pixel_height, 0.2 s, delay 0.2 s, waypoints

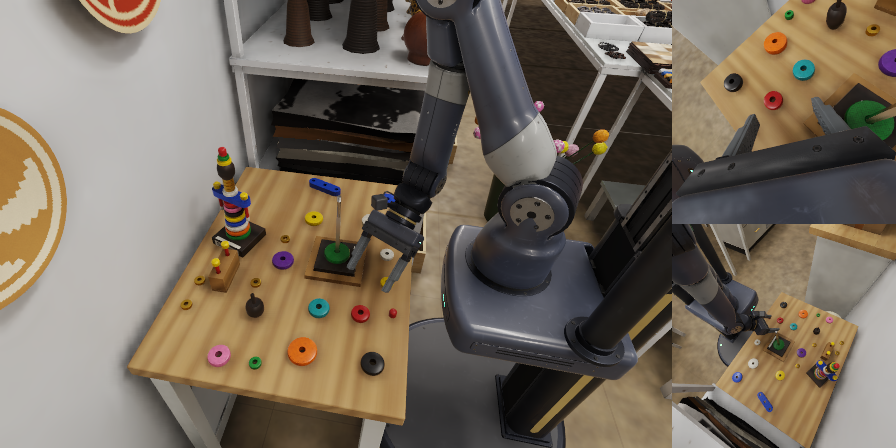R 82 614 509, -46 70 -54, -76 0 65, 78. Base. Camera 677, 2 68 73, 100 -2 0

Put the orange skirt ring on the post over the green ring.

R340307058500500501500 B500500500
